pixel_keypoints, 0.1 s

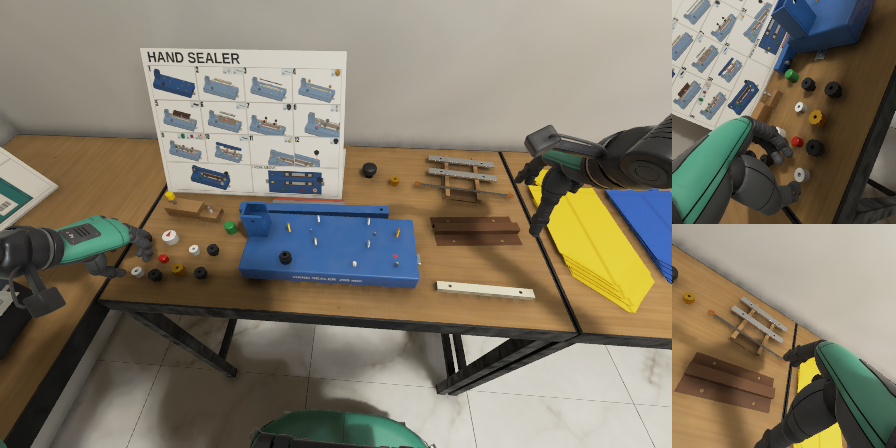R 328 -37 479, 1 61 80, 25 -77 59, 96, tips 15 -12 123, 23 106 124, 6 106 125, -10 40 66, -21 39 60. L -382 72 530, -15 51 85, -57 66 -49, 29, tips 15 -25 124, 24 -69 125, 6 -68 125, -10 -40 66, -22 -39 60. Base. Head 4 43. Camera 494, -1 -62 -79

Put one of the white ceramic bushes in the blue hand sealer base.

R739377500t500500500i500500500r500500500l500500500 L259510498281573496309541501t500500500i500500500m500500500r500500500l500501499 B500500500
